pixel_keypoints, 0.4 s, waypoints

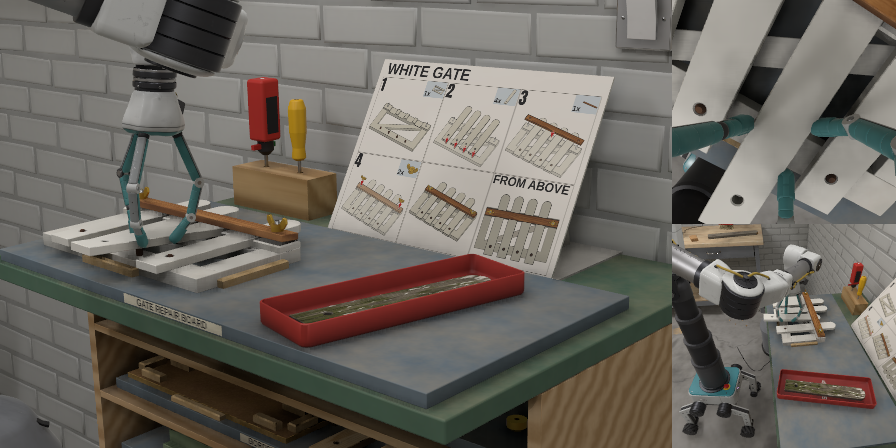R -260 15 1574, -5 98 20, 72 18 -68, 52, tips 0 -35 201, 26 17 200, -26 17 199. Base. Camera 478, -3 -97 -26

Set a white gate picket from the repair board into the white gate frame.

R347384523333502520357513527t500523495i493483497m507483497 B500500500
